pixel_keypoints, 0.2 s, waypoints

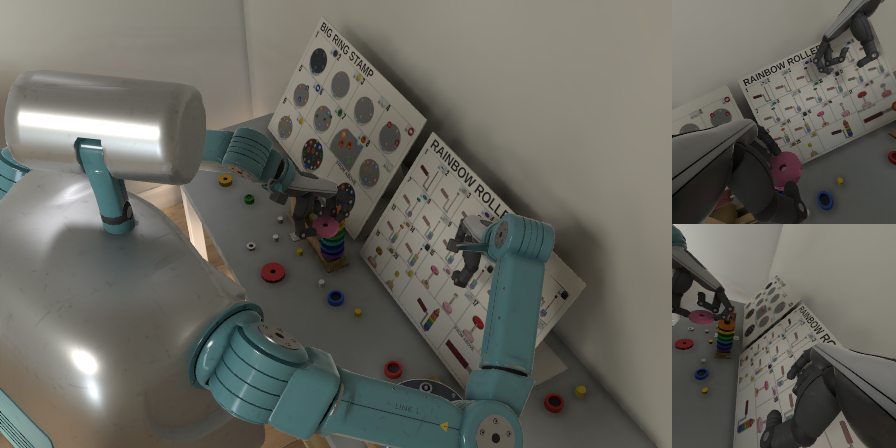R 201 67 1288, -31 63 71, 11 -72 69, 32, tips 16 14 109, 15 80 109, 7 44 74. L -18 12 1381, 17 84 51, -82 41 -40, 26, tips 17 -19 106, 16 -75 107, 7 -44 63. Base. Camera 1975, 1 -69 -72

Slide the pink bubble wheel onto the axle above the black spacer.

R649490500617577499617538501t500500500i501500500m500500499 L479382502487475504500463501t500496499i501505499m500500500 B500500500
